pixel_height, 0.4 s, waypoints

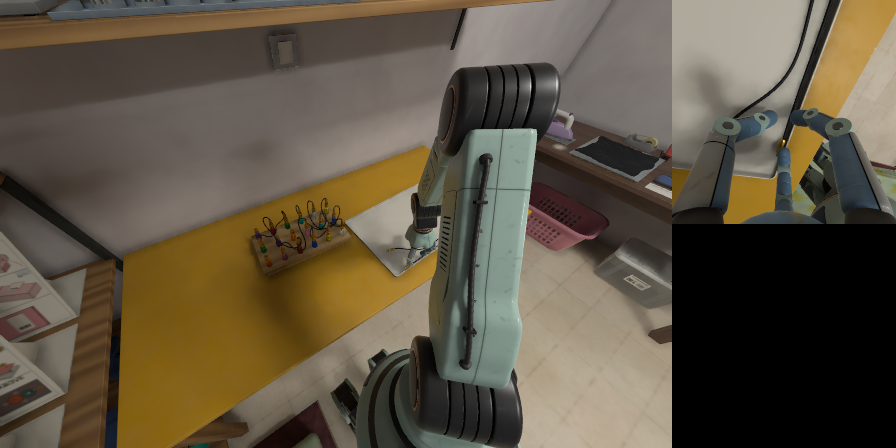R 291 672 453, 17 98 4, 37 -3 -93, 40, tips 0 -17 147, 15 9 147, -43 25 147. Base. Head -34 49. Camera 713, 0 75 66, 100 0 0

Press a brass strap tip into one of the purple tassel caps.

R416252036500500500501t500500500i500500500m500500500 B500500500 E500500
